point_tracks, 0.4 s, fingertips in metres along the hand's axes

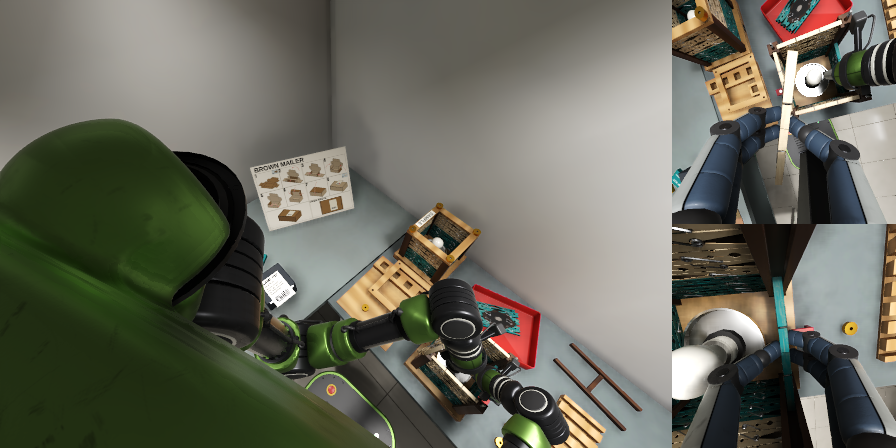R 415 454 771, 22 50 84, 65 56 -51, 1, tips 0 -9 144, 12 9 146, -12 9 146. L 263 270 620, 22 32 92, 34 86 -38, 2, tips 0 10 145, 12 -9 145, -12 -9 145. Base. Camera 993, 0 -58 -82
0: (492.9, 383.3, 0.670)
1: (478.3, 380.1, 0.776)
2: (485.3, 386.7, 0.766)
3 thumb: (0.000, -0.009, 0.144)
4 index: (0.012, 0.009, 0.146)
5 middle: (-0.012, 0.009, 0.146)
10: (461.6, 346.9, 0.509)
11: (452.9, 346.4, 0.616)
12: (448.2, 336.6, 0.624)
13 thumb: (0.000, 0.010, 0.145)
14 index: (0.012, -0.009, 0.145)
15 middle: (-0.012, -0.009, 0.145)
base: (0.000, 0.000, 0.000)

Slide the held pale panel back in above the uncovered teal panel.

0: (495.0, 383.2, 0.662)
1: (479.4, 379.6, 0.769)
2: (487.4, 387.0, 0.757)
3 thumb: (0.000, -0.011, 0.144)
4 index: (0.012, 0.011, 0.146)
5 middle: (-0.012, 0.011, 0.146)
10: (461.8, 346.8, 0.509)
11: (452.9, 345.9, 0.616)
12: (448.6, 336.9, 0.624)
13 thumb: (0.000, -0.022, 0.126)
14 index: (0.012, 0.022, 0.125)
15 middle: (-0.012, 0.021, 0.126)
